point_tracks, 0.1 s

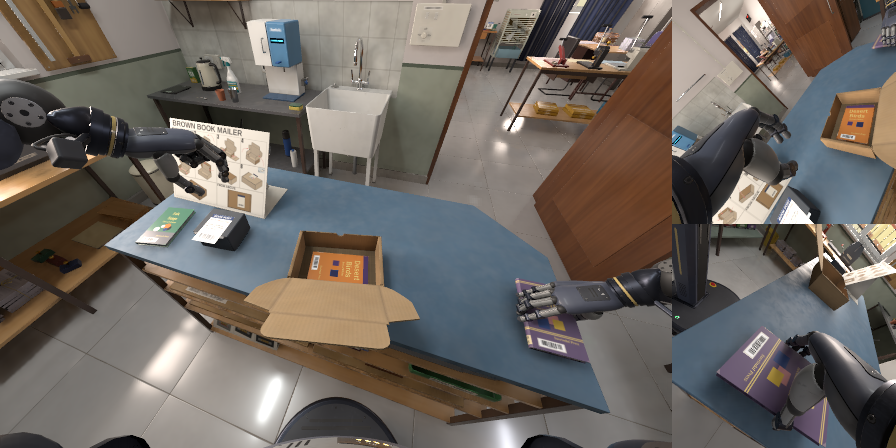R 520 234 545, 0 70 72, -99 -12 11, 96, tips -1 -15 118, 22 112 122, 4 108 123, -13 104 120, -30 110 98. L -251 -84 448, 20 55 81, -74 63 -24, 36, tips 15 -21 124, 24 -72 126, 6 -72 125, -10 -40 66, -21 -39 60. Base. Head 0 46. Camera 588, 0 -70 -72
0: (588.7, 296.5, 0.459)
1: (575.1, 323.4, 0.538)
2: (522.9, 315.5, 0.551)
3: (-0.001, -0.015, 0.118)
4: (0.022, 0.112, 0.122)
5: (0.004, 0.108, 0.123)
6: (-0.013, 0.104, 0.120)
7: (-0.030, 0.110, 0.098)
10: (159.2, 127.3, 0.351)
11: (196.9, 189.5, 0.442)
12: (221.5, 173.2, 0.455)
13: (0.015, -0.021, 0.124)
14: (0.024, -0.072, 0.126)
15: (0.006, -0.072, 0.125)
16: (-0.010, -0.040, 0.066)
17: (-0.021, -0.039, 0.060)
base: (0.000, 0.000, 0.000)
head: (-0.001, 0.800)

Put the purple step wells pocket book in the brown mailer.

0: (592.3, 279.1, 0.437)
1: (578.2, 310.3, 0.515)
2: (523.4, 301.4, 0.531)
3: (-0.003, -0.002, 0.120)
4: (0.022, 0.111, 0.122)
5: (0.004, 0.101, 0.124)
6: (-0.012, 0.088, 0.122)
7: (-0.030, 0.110, 0.099)
10: (158.0, 127.5, 0.351)
11: (196.0, 189.7, 0.441)
12: (220.8, 173.3, 0.455)
13: (0.014, -0.020, 0.124)
15: (0.007, -0.071, 0.125)
16: (-0.010, -0.040, 0.067)
17: (-0.021, -0.039, 0.059)
